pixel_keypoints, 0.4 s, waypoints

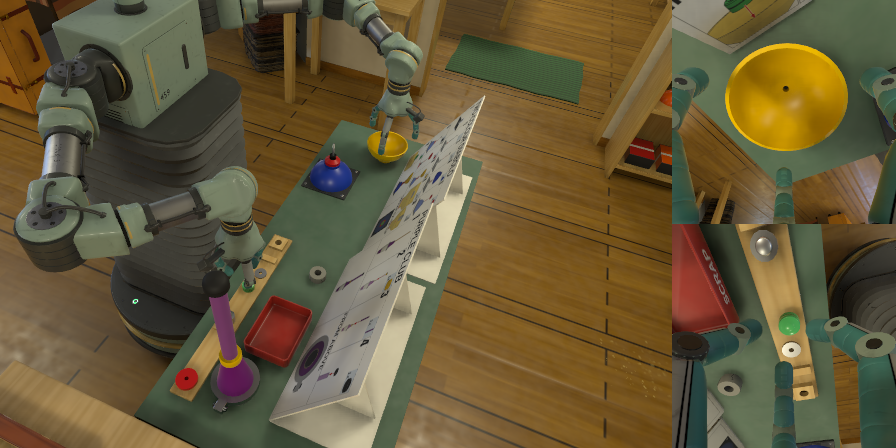R -196 102 1011, -7 67 74, -41 -69 59, 43, tips 0 -29 147, 25 15 147, -25 15 147. L 155 -254 1374, -7 67 74, -38 66 -64, 133, tips 0 75 146, 64 -37 147, -64 -37 147. Base. Camera 915, 7 -67 -74

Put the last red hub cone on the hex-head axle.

R352619403368692408358648415t500497500i503502500m497502500 L559313500544390498560345502i500500500m500500500 B500500500
